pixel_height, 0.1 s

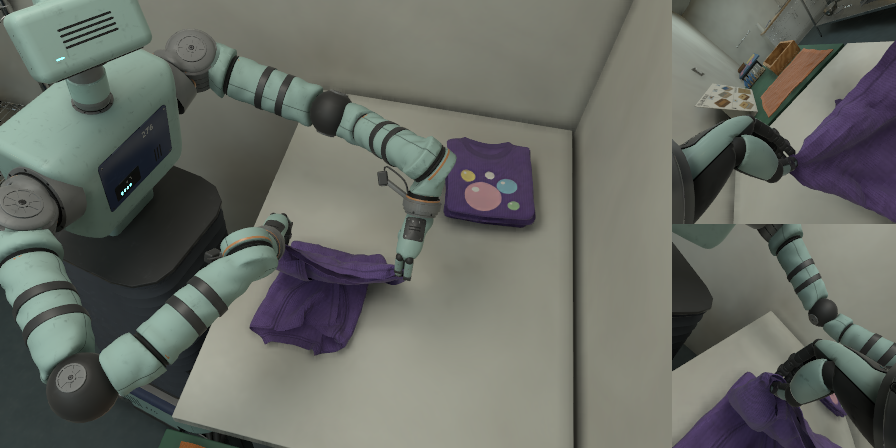R -104 865 631, 7 98 21, 28 -22 94, 0, tips 13 34 103, 18 46 105, 3 47 104. L 124 867 579, 0 100 -2, 22 2 98, 0, tips 14 -35 103, 18 -49 105, 4 -47 104. Base. Camera 1018, 0 79 62, 100 0 0

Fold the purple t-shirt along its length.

R280233165495500501499t501512495i499491496m500497499 L405258163498500501499t500490496i499509497m500503499 B500500500
